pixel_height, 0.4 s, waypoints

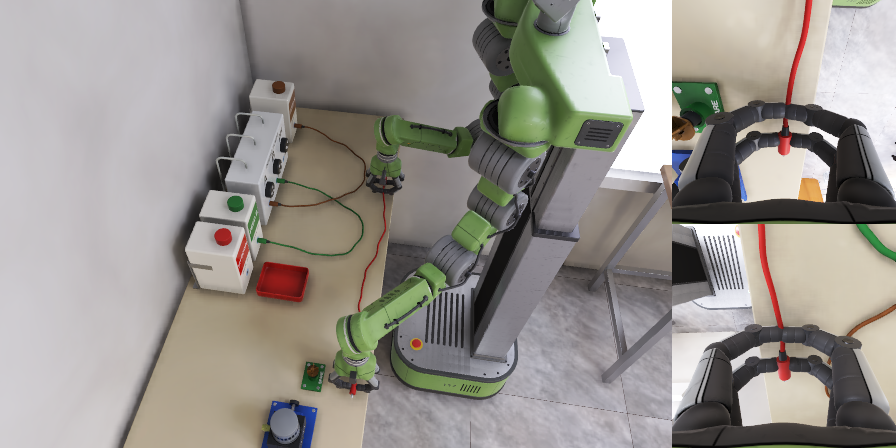R 142 1223 1084, 0 100 3, -99 -1 17, 0, tips 20 -5 129, 18 3 129, -18 11 127, -18 -12 127. L 36 1223 462, -1 100 -2, 99 0 -16, 0, tips 18 5 129, 18 -4 129, -18 -10 129, -18 13 129. Base. Camera 1242, 0 79 61, 100 1 0

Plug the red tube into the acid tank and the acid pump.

R383185035500500500500t499523479i500466464m500466469r500535468 L353377035500500500500t501475476i500536460m500537465r500462466 B500500500
